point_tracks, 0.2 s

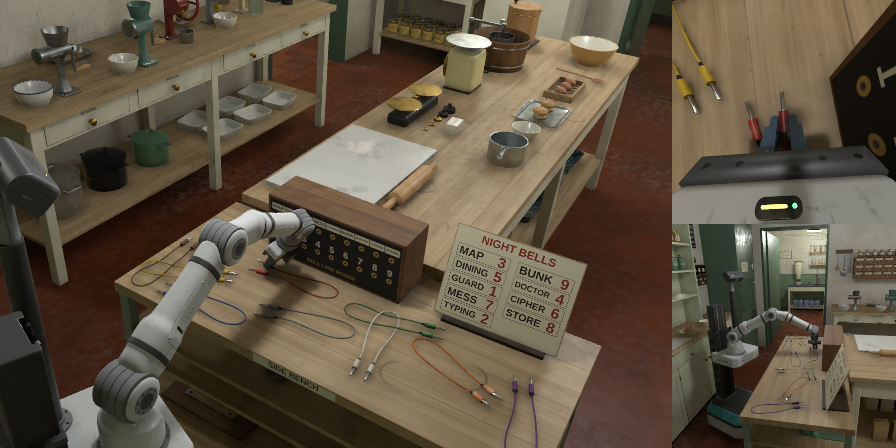R -207 123 2165, -46 55 69, 58 -40 71, 13. Base. Camera 1297, 6 -84 -54
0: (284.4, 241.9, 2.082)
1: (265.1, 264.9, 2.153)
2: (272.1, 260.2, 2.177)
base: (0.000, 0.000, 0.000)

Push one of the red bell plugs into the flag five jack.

0: (284.2, 242.3, 2.082)
1: (266.3, 264.3, 2.158)
2: (270.5, 261.5, 2.173)
